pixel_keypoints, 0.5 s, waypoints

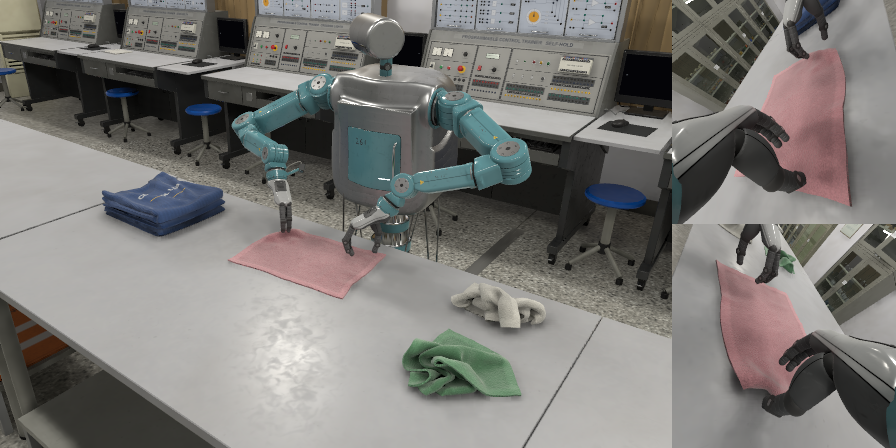R -157 0 1775, 1 92 40, 17 39 -90, 52, tips 15 13 124, 21 81 125, 4 81 125. L 77 72 1626, -3 91 42, 99 -4 14, 52, tips 15 -13 124, 21 -80 126, 4 -80 125. Base. Camera 1598, 0 -91 -42

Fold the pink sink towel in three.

R442433495441482496448495494t500500500i500500500m500500500 L530470486542528483514527491t500500500i500499500m500500501 B500500500
